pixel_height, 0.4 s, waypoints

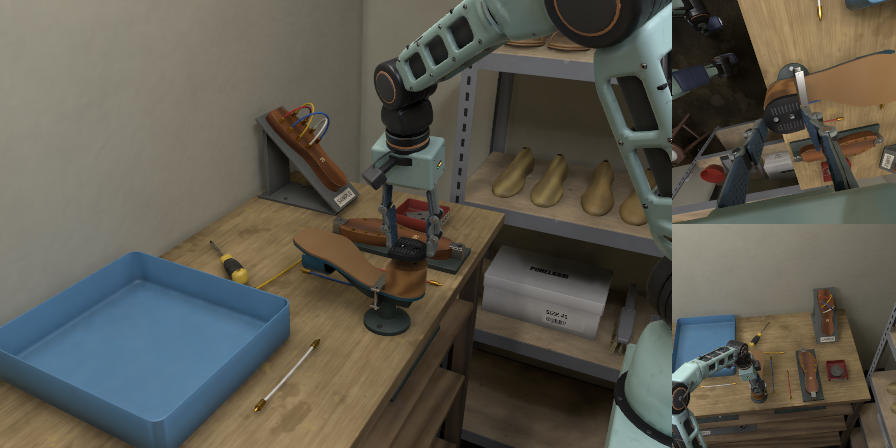R 125 481 900, 10 98 19, -89 1 45, 56. Base. Camera 657, 0 45 89, 100 0 0

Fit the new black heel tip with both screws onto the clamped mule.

R410246162500500500496
